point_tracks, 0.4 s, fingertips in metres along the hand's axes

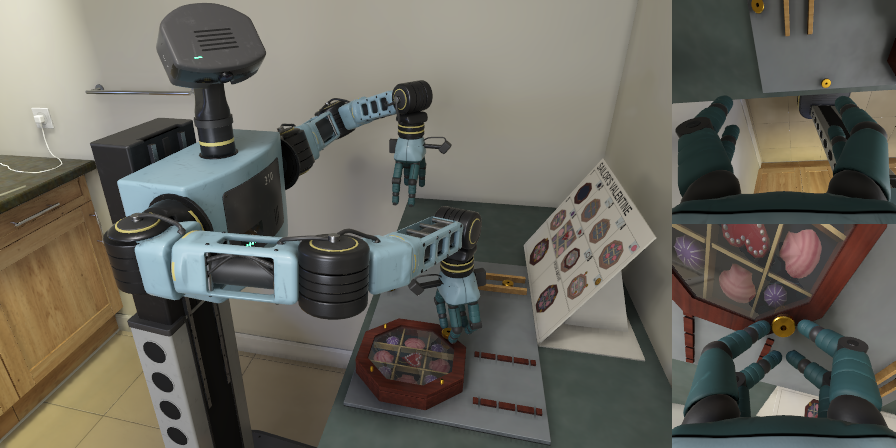R 236 201 919, 12 89 45, -15 -43 89, 28, tips 18 -22 131, 19 22 131, -19 10 128, -19 -10 128. L 176 -81 1135, 4 89 45, -35 43 -83, 106, tips 19 61 131, 19 -61 131, -19 -61 131, -19 61 131. Base. Camera 662, -4 -90 -44
0: (456.0, 274.9, 0.865)
1: (461.2, 334.4, 0.898)
2: (451.8, 319.2, 0.940)
3 thumb: (0.018, -0.022, 0.131)
4 index: (0.019, 0.022, 0.131)
5 middle: (-0.019, 0.010, 0.128)
6 ring: (-0.019, -0.010, 0.128)
10: (409.7, 140.7, 1.082)
11: (402.3, 199.5, 1.083)
12: (413.8, 179.9, 1.187)
13 thumb: (0.019, 0.061, 0.131)
14 index: (0.019, -0.061, 0.131)
15 middle: (-0.019, -0.061, 0.131)
16 ring: (-0.019, 0.061, 0.131)
base: (0.000, 0.000, 0.000)

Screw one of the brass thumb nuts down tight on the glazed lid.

0: (452.8, 272.7, 0.869)
1: (463.5, 325.4, 0.919)
2: (437.3, 318.5, 0.941)
3 thumb: (0.018, -0.025, 0.131)
4 index: (0.019, 0.025, 0.131)
5 middle: (-0.019, 0.023, 0.131)
6 ring: (-0.019, -0.023, 0.131)
10: (410.0, 140.8, 1.081)
11: (402.5, 199.6, 1.082)
12: (414.0, 180.0, 1.187)
